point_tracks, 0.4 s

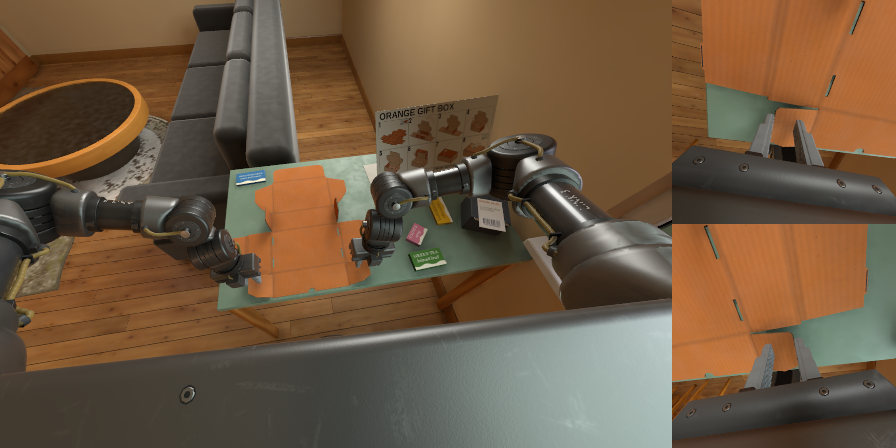R 85 115 722, -10 54 84, 98 -8 18, 30. L -243 161 693, 10 51 85, 98 -19 0, 28. Base. Head -6 58. Camera 708, 0 -53 -85
0: (372.7, 242.7, 0.621)
1: (355.3, 262.5, 0.717)
2: (371.2, 260.7, 0.726)
10: (230.9, 263.8, 0.590)
11: (258.8, 277.6, 0.693)
12: (242.4, 280.8, 0.693)
base: (0.000, 0.000, 0.000)
head: (-0.104, 1.013)

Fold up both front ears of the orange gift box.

0: (372.1, 237.7, 0.596)
1: (348.5, 258.7, 0.685)
2: (364.2, 258.0, 0.699)
10: (228.8, 258.8, 0.566)
11: (263.6, 272.0, 0.664)
12: (248.1, 276.0, 0.671)
